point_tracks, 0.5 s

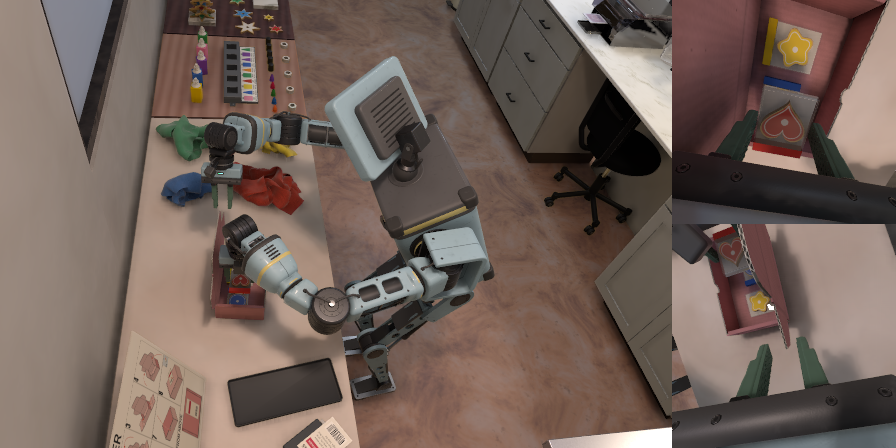R -336 -60 1551, -7 89 45, -100 -5 -7, 30. L -275 154 1505, -13 65 75, 99 6 13, 60. Base. Camera 1382, 13 -65 -75
0: (220.9, 164.9, 1.497)
1: (230.4, 203.3, 1.553)
2: (213.3, 202.4, 1.549)
10: (239.4, 251.1, 1.415)
11: (253.7, 277.1, 1.510)
12: (225.5, 276.0, 1.500)
base: (0.000, 0.000, 0.000)

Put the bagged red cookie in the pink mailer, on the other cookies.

0: (220.8, 164.9, 1.497)
1: (230.4, 203.2, 1.553)
2: (213.4, 202.4, 1.550)
10: (237.6, 256.6, 1.493)
11: (250.9, 280.9, 1.588)
12: (224.8, 279.8, 1.578)
